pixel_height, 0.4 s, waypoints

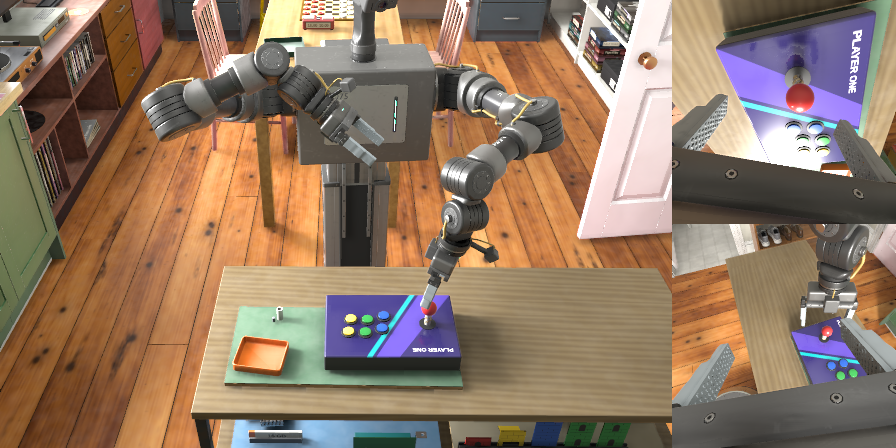R 79 731 1262, 77 58 -25, -20 -15 -97, 110. L 215 988 1097, -21 98 6, -42 -4 -91, 110. Base. Camera 1149, 0 60 80, 100 0 0

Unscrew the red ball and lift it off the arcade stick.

R373148418 L430289165492521477500 B500500500
